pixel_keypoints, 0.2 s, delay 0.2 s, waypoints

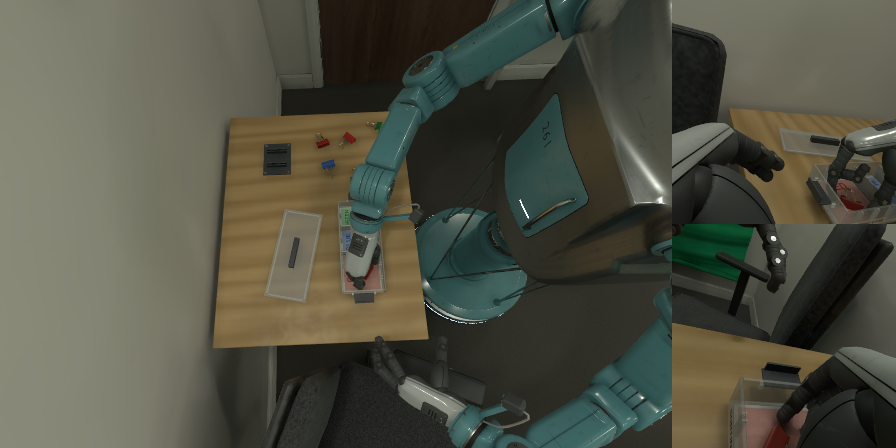R 71 108 721, 23 45 86, -51 81 -28, 29, tips 15 15 124, 15 74 125, 7 44 71. L 139 221 604, -2 -58 81, 100 -3 -1, 96, tips 15 12 123, 21 -106 124, 4 -106 125. Base. Camera 737, -1 -33 -94

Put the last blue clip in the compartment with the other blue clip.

R521515437540541440525573435t500501500i500502500m500500503 L588777499 B500500500
